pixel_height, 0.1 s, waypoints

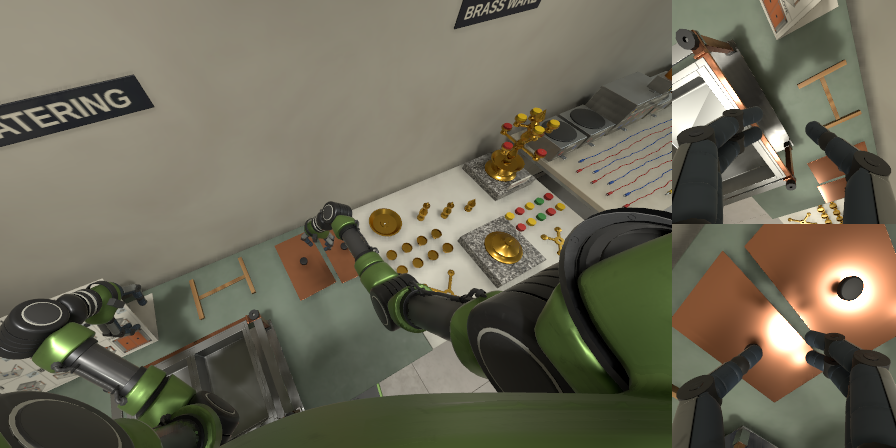R -66 916 475, 0 100 -1, 99 0 -14, 44, tips 0 -31 145, 12 30 147, -12 30 147. L -514 702 163, 0 100 2, 7 -2 100, 44, tips 0 31 146, 12 -30 147, -12 -30 147. Base. Camera 1026, 0 85 53, 100 0 0

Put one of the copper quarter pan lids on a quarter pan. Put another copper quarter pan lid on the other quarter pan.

R318244110500499500500t500500500i500500500m500501500 L135313324500500500501t500500500i500499500m500499500 B512497490
